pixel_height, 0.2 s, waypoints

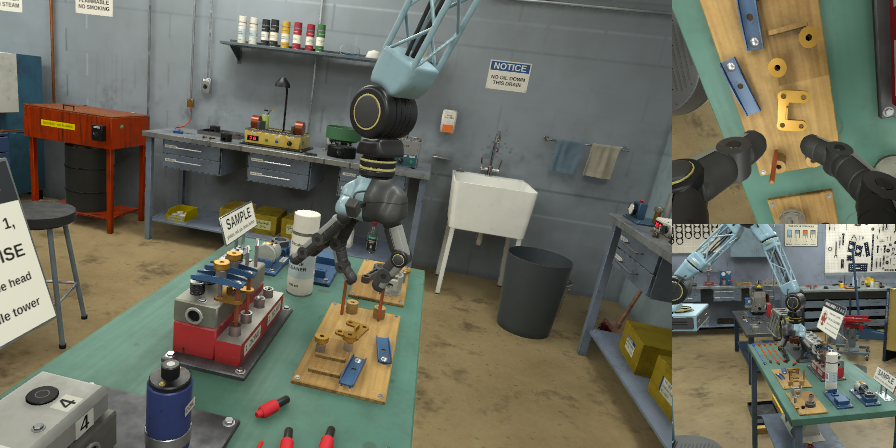R 88 304 789, 3 100 -1, -88 3 47, 30, tips 0 -28 176, 30 123 158, 0 25 178, -30 123 158. Camera 415, 3 27 96, 99 -12 0

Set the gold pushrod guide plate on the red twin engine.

R364278105500500501493t500503500i500501499m500495500r500501499
